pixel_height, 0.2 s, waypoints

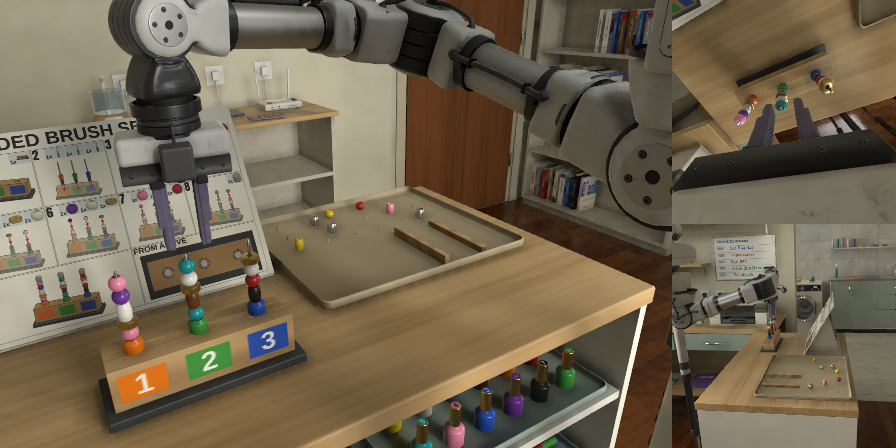R -176 238 543, 0 100 2, 93 -1 36, 28. Base. Camera 426, -1 39 92, 100 3 0

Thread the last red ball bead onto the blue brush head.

R209206204501506499500 B500500500
